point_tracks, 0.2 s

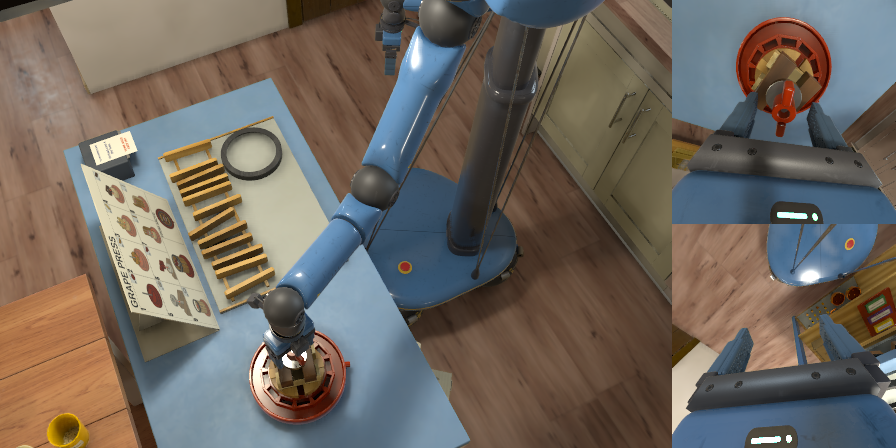R 157 -481 1983, 2 51 86, -7 86 -51, 94. L -92 267 1456, 2 51 86, 77 -56 31, 70. Base. Camera 2355, -2 -51 -86
0: (391.5, 25.4, 1.880)
1: (389.9, 42.4, 2.012)
2: (388.6, 71.5, 1.955)
10: (287.1, 327.6, 1.353)
11: (308.3, 335.9, 1.470)
12: (274.6, 362.1, 1.442)
base: (0.000, 0.000, 0.000)

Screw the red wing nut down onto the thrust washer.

0: (391.5, 25.3, 1.880)
1: (389.9, 42.4, 2.012)
2: (388.7, 71.5, 1.955)
10: (287.1, 327.5, 1.352)
11: (309.2, 335.0, 1.471)
12: (273.6, 362.9, 1.441)
